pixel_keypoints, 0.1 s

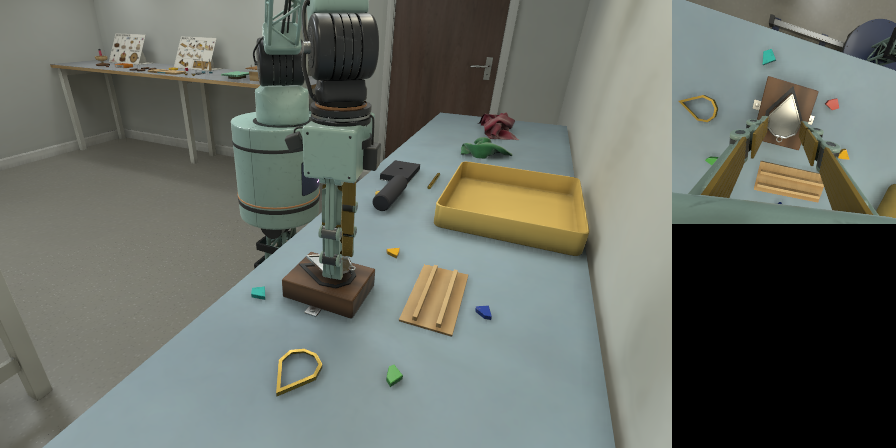R 5 54 718, -1 88 48, 30 -46 84, 63. Camera 462, 2 -89 -46

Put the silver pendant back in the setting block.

R502460506495569509507535502
